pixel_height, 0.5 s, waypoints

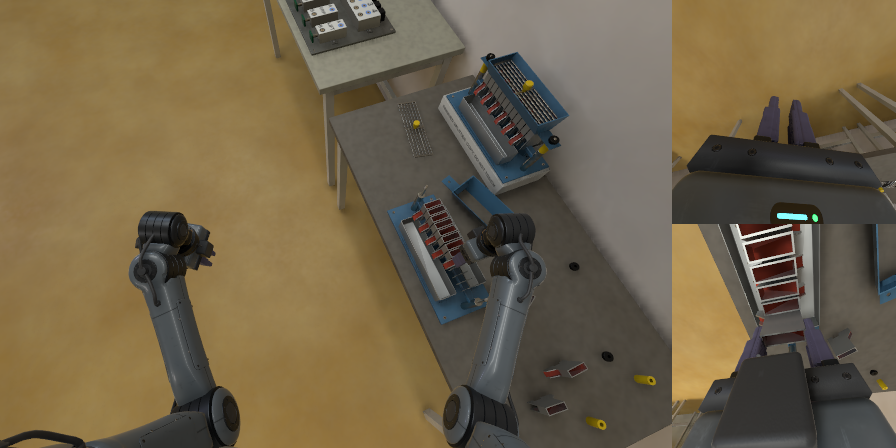R 351 783 209, 0 100 0, 94 0 35, 54. L -332 760 202, 0 100 0, 17 0 99, 17. Base. Camera 966, 0 93 36, 100 0 0

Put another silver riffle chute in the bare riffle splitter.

R466257175500499500495 L206257206
